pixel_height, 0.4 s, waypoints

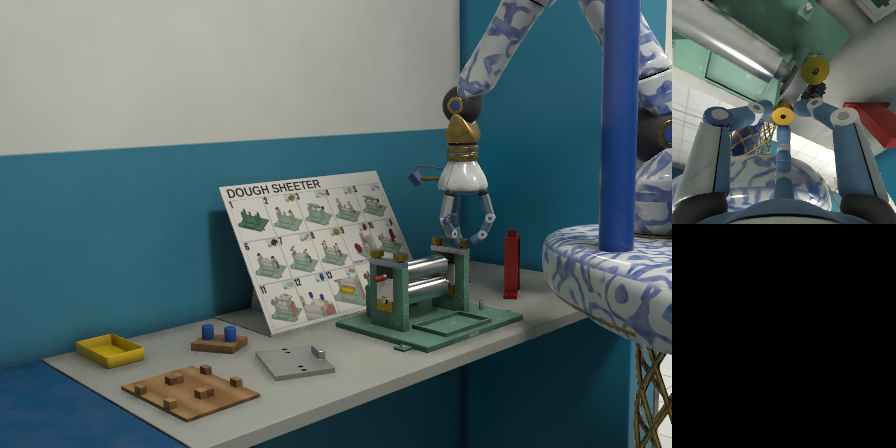R 234 252 1428, 0 100 0, 73 0 68, 27, tips 0 -23 145, 18 10 145, -18 10 145. Base. Camera 407, 0 15 99, 100 3 0

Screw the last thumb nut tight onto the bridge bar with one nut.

R461237155500393500507t500498500i503501501m497502501 B500499500
